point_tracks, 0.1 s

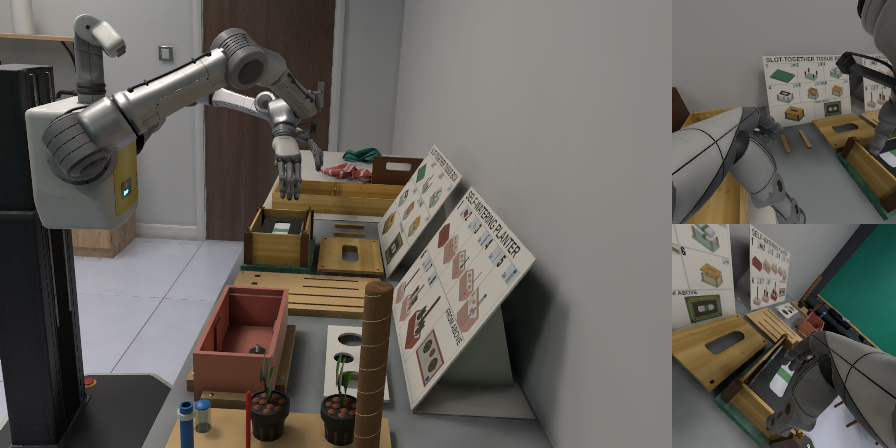R -119 -87 1524, -4 97 22, 18 22 -96, 77, tips 11 5 134, 25 98 135, 6 98 135, -11 97 131. L -119 -183 1740, -5 95 -30, -100 -5 1, 104, tips 8 13 132, 25 -114 134, 7 -114 134, -11 -116 130. Base. Camera 539, 5 -95 -30
0: (291.7, 145.4, 1.498)
1: (288.6, 187.4, 1.570)
2: (292.4, 193.5, 1.477)
3: (0.011, 0.005, 0.134)
4: (0.025, 0.098, 0.135)
5: (0.006, 0.098, 0.135)
6: (-0.011, 0.097, 0.131)
10: (299.1, 127.9, 1.777)
11: (276.0, 162.2, 1.741)
12: (316.4, 164.4, 1.740)
13: (0.008, 0.013, 0.132)
14: (0.025, -0.114, 0.134)
15: (0.007, -0.114, 0.134)
16: (-0.011, -0.116, 0.130)
base: (0.000, 0.000, 0.000)

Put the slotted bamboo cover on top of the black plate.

0: (296.6, 140.9, 1.483)
1: (290.9, 183.6, 1.553)
2: (300.4, 189.5, 1.467)
3: (0.011, 0.006, 0.134)
4: (0.025, 0.097, 0.135)
5: (0.006, 0.097, 0.135)
6: (-0.011, 0.094, 0.131)
10: (299.1, 127.9, 1.777)
11: (276.0, 162.2, 1.741)
12: (316.4, 164.3, 1.740)
13: (0.009, 0.013, 0.132)
15: (0.007, -0.115, 0.134)
